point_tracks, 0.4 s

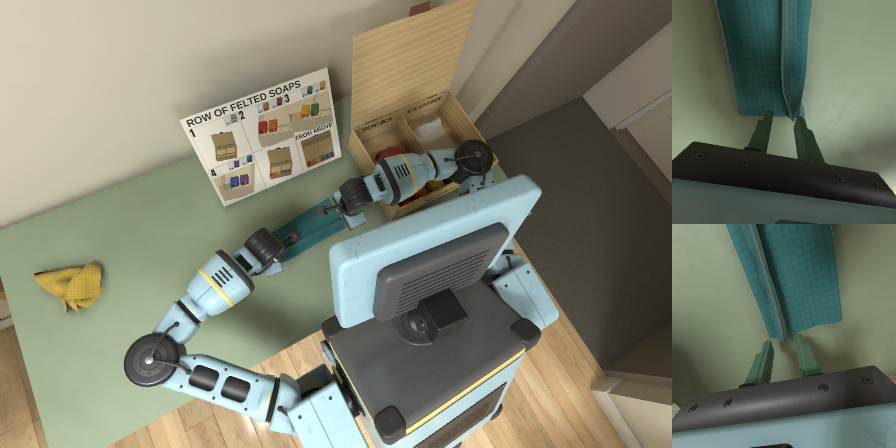R 26 -19 1067, -12 26 96, -46 -87 18, 30. L -190 101 1005, -11 22 97, 35 92 -17, 30. Base. Camera 1868, 10 -30 -95
0: (349.7, 204.9, 0.952)
1: (347.4, 223.9, 1.062)
2: (339.7, 209.9, 1.071)
10: (266.4, 251.6, 0.889)
11: (272.5, 265.6, 1.001)
12: (267.1, 249.4, 1.010)
base: (0.000, 0.000, 0.000)

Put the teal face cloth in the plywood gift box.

0: (351.2, 199.1, 0.916)
1: (348.6, 219.4, 1.026)
2: (340.7, 204.9, 1.035)
10: (265.0, 247.5, 0.853)
11: (270.6, 263.0, 0.964)
12: (267.0, 245.7, 0.974)
